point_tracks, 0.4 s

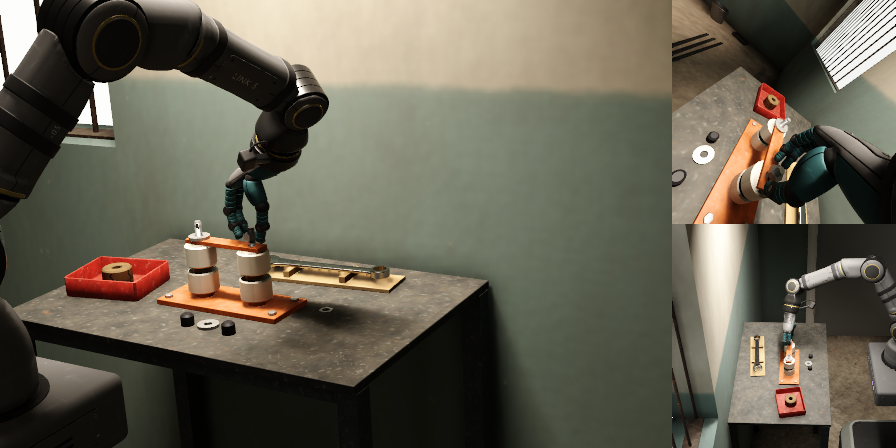R -113 11 1436, 7 96 28, -65 -17 74, 26, tips 13 20 104, 20 58 105, 5 59 105. Base. Camera 1319, -6 -96 -28
0: (241.9, 143.0, 1.403)
1: (260.3, 234.1, 1.419)
2: (240.2, 228.1, 1.453)
3: (0.013, 0.020, 0.104)
4: (0.020, 0.058, 0.105)
5: (0.005, 0.059, 0.105)
base: (0.000, 0.000, 0.000)

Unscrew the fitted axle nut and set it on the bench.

0: (241.6, 143.9, 1.401)
1: (244.3, 237.1, 1.414)
2: (255.6, 226.9, 1.456)
3: (0.013, 0.021, 0.104)
4: (0.020, 0.059, 0.105)
5: (0.006, 0.059, 0.105)
